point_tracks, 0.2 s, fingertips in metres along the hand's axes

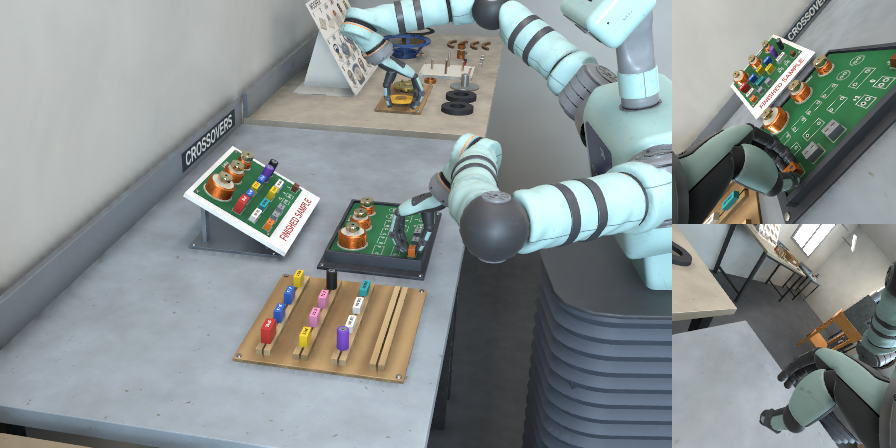R 150 -277 1937, -1 91 41, 100 2 -4, 39, tips 12 13 105, 18 65 105, 3 65 105. L 135 39 1493, -2 91 41, 97 11 -20, 10, tips 13 -29 105, 20 -51 106, 5 -51 106. Base. Camera 1538, 1 -91 -41
0: (402.5, 49.8, 1.888)
1: (387.5, 101.8, 1.938)
2: (413.6, 102.2, 1.936)
3 thumb: (0.012, 0.013, 0.105)
4 index: (0.018, 0.065, 0.105)
5 middle: (0.003, 0.065, 0.105)
10: (415.4, 181.8, 1.444)
11: (420.0, 246.1, 1.490)
12: (403.3, 244.2, 1.496)
13 thumb: (0.013, -0.029, 0.105)
14 index: (0.020, -0.051, 0.106)
15 middle: (0.005, -0.051, 0.106)
base: (0.000, 0.000, 0.000)

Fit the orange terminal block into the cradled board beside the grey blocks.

0: (402.6, 49.7, 1.888)
1: (387.6, 101.7, 1.938)
2: (413.6, 102.2, 1.936)
10: (415.6, 181.6, 1.444)
11: (421.3, 246.1, 1.490)
12: (402.3, 243.9, 1.497)
13 thumb: (0.013, -0.026, 0.104)
14 index: (0.020, -0.054, 0.105)
15 middle: (0.005, -0.054, 0.105)
